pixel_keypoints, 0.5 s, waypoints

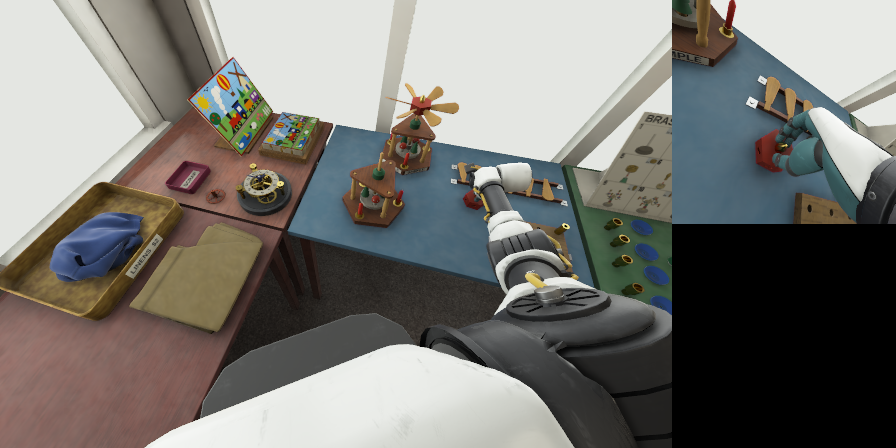R 492 -98 888, 0 55 84, 43 -75 49, 16, tips 16 34 125, 24 65 126, 6 65 126, -10 40 66, -21 39 60. Base. Camera 732, 0 -55 -83

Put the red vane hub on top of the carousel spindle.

R658420502639460506640454497t500510498i499495498m500496498r500500500l501500500 B500500500
